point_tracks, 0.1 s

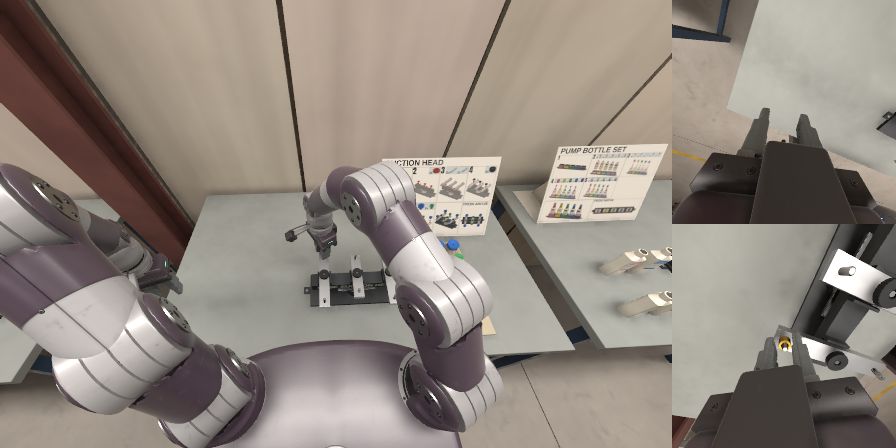R -43 88 785, 0 63 78, 57 64 -52, 24. L -430 171 625, 0 63 78, 94 -27 21, 40. Base. Camera 783, 0 -63 -78
0: (319.7, 227.3, 0.692)
1: (318.1, 245.7, 0.797)
2: (325.5, 255.2, 0.774)
10: (137.0, 266.6, 0.531)
11: (179.3, 286.0, 0.631)
12: (153.6, 293.7, 0.618)
base: (0.000, 0.000, 0.000)

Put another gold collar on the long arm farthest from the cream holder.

0: (319.8, 226.4, 0.690)
1: (317.6, 244.3, 0.796)
2: (326.0, 255.1, 0.770)
10: (137.3, 266.5, 0.531)
11: (179.5, 285.9, 0.631)
12: (153.9, 293.6, 0.618)
